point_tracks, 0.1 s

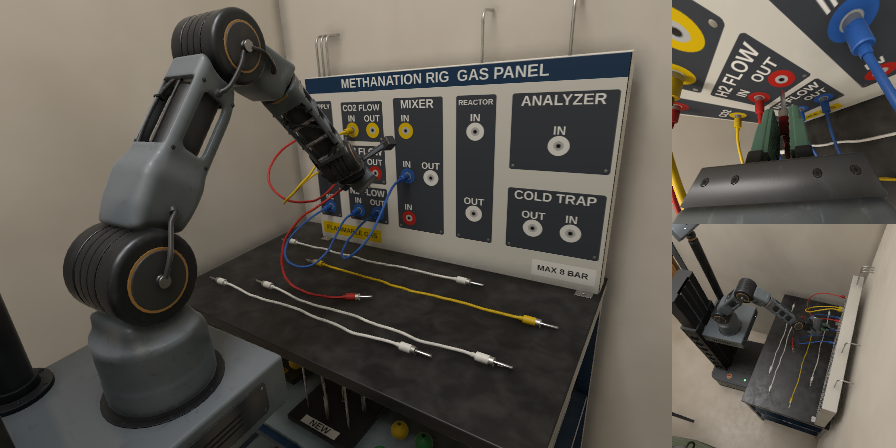R 63 -117 1029, 30 4 95, 66 71 -24, 15. Base. Camera 485, -10 -93 -35
0: (347.5, 166.8, 0.914)
1: (356.2, 170.0, 1.033)
2: (365.7, 179.7, 1.025)
base: (0.000, 0.000, 0.000)

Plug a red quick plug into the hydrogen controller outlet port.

0: (350.9, 166.0, 0.923)
1: (361.1, 171.2, 1.040)
2: (366.7, 176.9, 1.035)
